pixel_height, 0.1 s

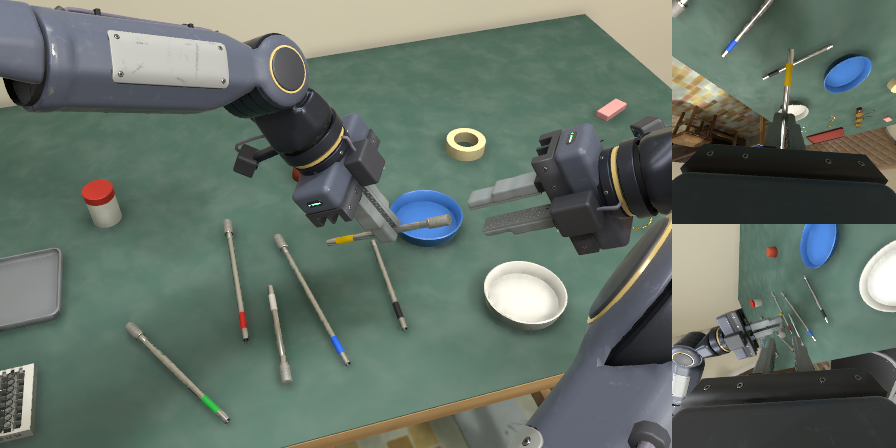R 144 461 482, -76 56 32, 51 83 -24, 24. L 45 517 519, 54 84 -4, 29 -15 95, 7. Camera 655, -1 70 71, 100 2 0

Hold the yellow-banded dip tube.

R478212189491508508500 L385226138500500500493
